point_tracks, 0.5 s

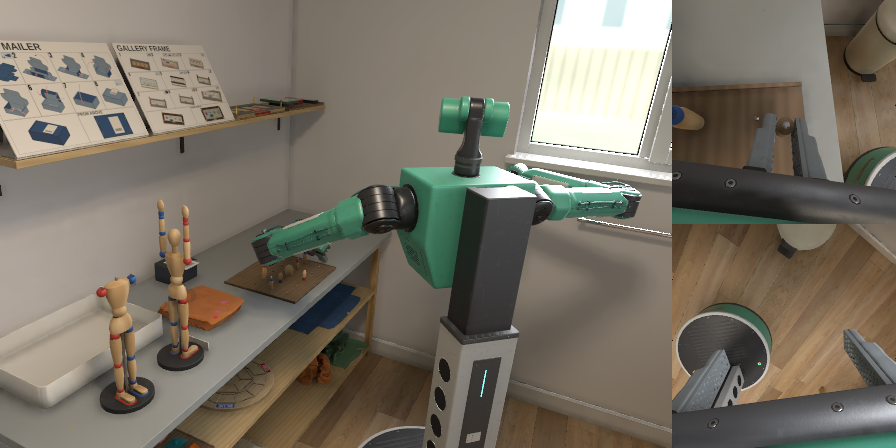R 675 4 1999, -6 94 34, 95 -5 30, 110. L -54 143 2114, 32 62 72, 78 26 -57, 16. Base. Camera 927, 6 -94 -34
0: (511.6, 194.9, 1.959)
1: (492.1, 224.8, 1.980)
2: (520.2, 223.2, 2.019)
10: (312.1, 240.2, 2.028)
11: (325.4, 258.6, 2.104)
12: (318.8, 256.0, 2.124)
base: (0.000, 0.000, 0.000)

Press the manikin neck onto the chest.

0: (511.6, 194.8, 1.958)
1: (492.0, 224.8, 1.979)
2: (520.1, 223.1, 2.018)
10: (305.4, 241.5, 1.906)
11: (316.3, 261.6, 1.986)
12: (312.1, 260.2, 1.997)
